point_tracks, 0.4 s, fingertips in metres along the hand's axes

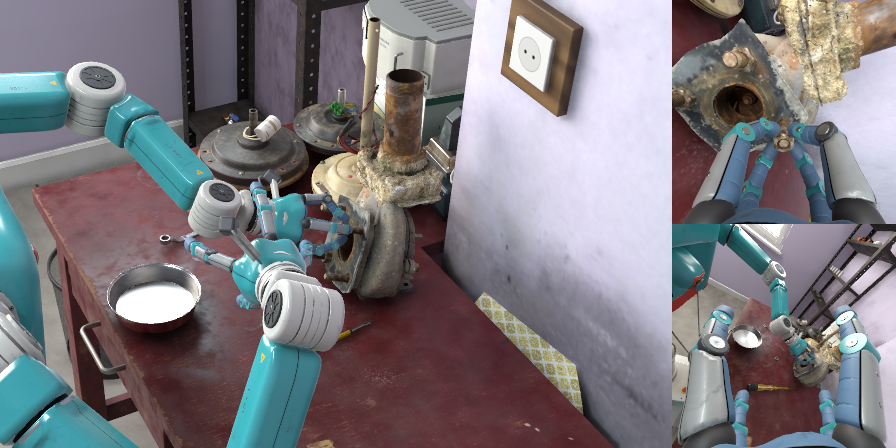R -105 27 1371, -33 -32 89, 93 3 36, 126, tips 0 -73 123, 72 0 123, 0 72 123, -72 0 123. L 8 6 1792, 90 13 41, 16 -99 -3, 16, tips 0 15 123, 15 0 123, 0 -15 123, -15 0 123. Camera 1227, 5 -80 -60
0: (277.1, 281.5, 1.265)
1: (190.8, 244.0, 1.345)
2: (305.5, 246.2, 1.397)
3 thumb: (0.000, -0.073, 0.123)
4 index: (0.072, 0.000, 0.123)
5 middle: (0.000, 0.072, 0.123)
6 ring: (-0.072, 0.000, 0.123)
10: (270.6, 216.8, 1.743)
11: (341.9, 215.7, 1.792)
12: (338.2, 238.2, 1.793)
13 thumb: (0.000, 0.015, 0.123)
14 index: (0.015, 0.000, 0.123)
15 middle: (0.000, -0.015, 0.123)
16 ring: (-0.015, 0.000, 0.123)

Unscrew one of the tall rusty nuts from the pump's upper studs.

0: (277.1, 281.1, 1.265)
1: (190.8, 243.7, 1.345)
2: (305.5, 245.8, 1.397)
10: (270.7, 216.4, 1.744)
11: (338.7, 221.6, 1.800)
12: (341.6, 231.0, 1.785)
13 thumb: (0.000, 0.004, 0.117)
14 index: (-0.001, 0.000, 0.114)
15 middle: (0.000, 0.003, 0.113)
16 ring: (0.002, 0.000, 0.114)
